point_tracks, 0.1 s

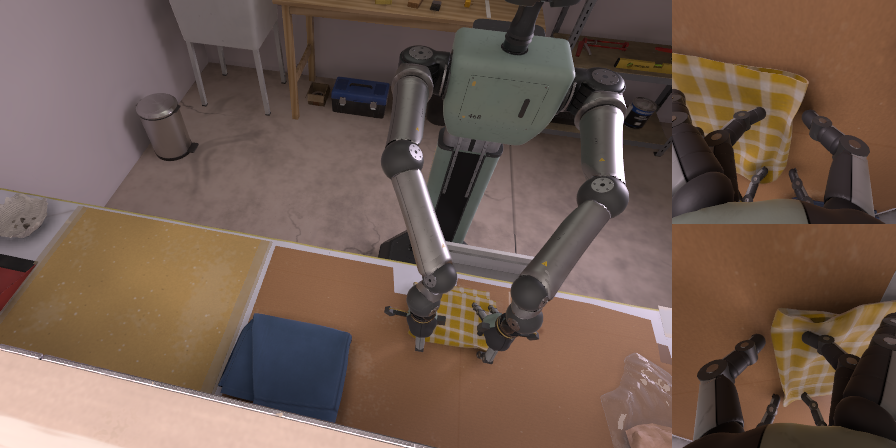R 235 300 1158, 15 54 83, 19 -84 51, 42, tips 0 -31 145, 23 103 129, 0 29 146, -23 102 129. L 395 323 1139, -11 50 86, -18 84 -51, 42, tips 0 31 145, 23 -102 129, 0 -29 147, -23 -100 131. Base. Camera 1979, 1 -61 -79
0: (421.2, 316.2, 1.059)
1: (419.1, 342.6, 1.143)
2: (421.1, 320.7, 1.174)
3: (0.000, -0.031, 0.145)
4: (0.023, 0.103, 0.129)
5: (0.000, 0.029, 0.146)
6: (-0.023, 0.102, 0.129)
10: (500.3, 329.6, 1.036)
11: (480.1, 353.2, 1.123)
12: (480.3, 330.8, 1.155)
13: (0.000, 0.031, 0.145)
14: (0.023, -0.102, 0.129)
15: (0.000, -0.029, 0.147)
16: (-0.023, -0.100, 0.131)
base: (0.000, 0.000, 0.000)

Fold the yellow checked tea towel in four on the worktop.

0: (421.7, 315.6, 1.054)
1: (419.5, 342.1, 1.138)
2: (421.6, 320.1, 1.170)
4: (0.023, 0.102, 0.129)
6: (-0.023, 0.103, 0.130)
10: (500.7, 329.0, 1.032)
11: (480.5, 352.8, 1.119)
12: (480.7, 330.2, 1.151)
14: (0.023, -0.103, 0.129)
15: (0.000, -0.030, 0.147)
16: (-0.023, -0.102, 0.129)
